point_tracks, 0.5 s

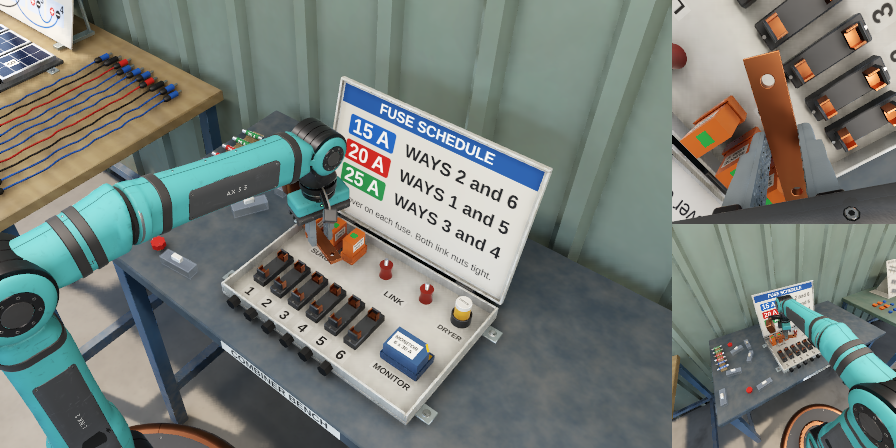R -32 24 1315, 1 71 70, -88 35 -34, 24. Camera 1032, -1 -71 -70
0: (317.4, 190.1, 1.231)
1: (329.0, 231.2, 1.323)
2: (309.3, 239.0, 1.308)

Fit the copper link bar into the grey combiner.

0: (394.4, 207.3, 1.202)
1: (394.5, 249.6, 1.291)
2: (388.0, 255.2, 1.281)
